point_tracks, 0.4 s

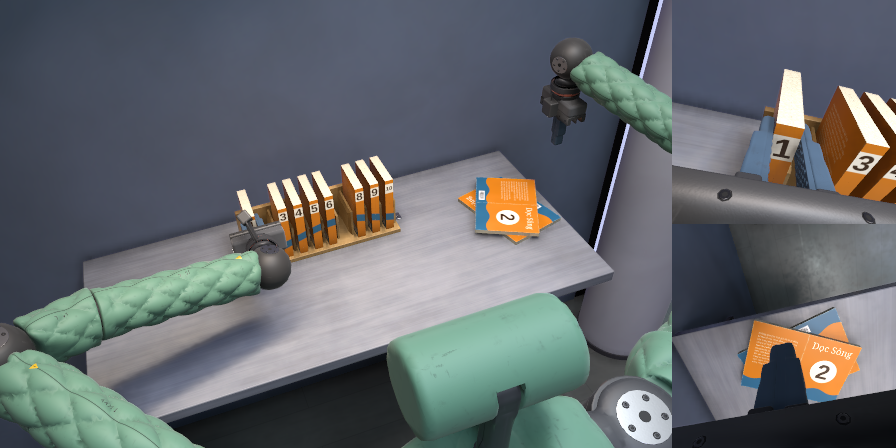R 528 -204 1521, 8 75 66, 31 61 -73, 0. L -193 -6 1432, -29 -44 85, 95 -26 19, 20. Base. Camera 1067, -8 -75 -66
0: (563.9, 93.3, 1.443)
1: (553.6, 135.6, 1.529)
2: (558.4, 139.9, 1.514)
10: (259.6, 245.4, 1.330)
11: (258.0, 218.1, 1.436)
12: (240.8, 222.7, 1.429)
base: (0.000, 0.000, 0.000)

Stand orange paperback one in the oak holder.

0: (564.2, 93.3, 1.442)
1: (553.8, 135.6, 1.528)
2: (558.6, 139.9, 1.514)
10: (259.1, 245.1, 1.340)
11: (256.3, 218.2, 1.445)
12: (241.7, 222.1, 1.438)
base: (0.000, 0.000, -0.001)
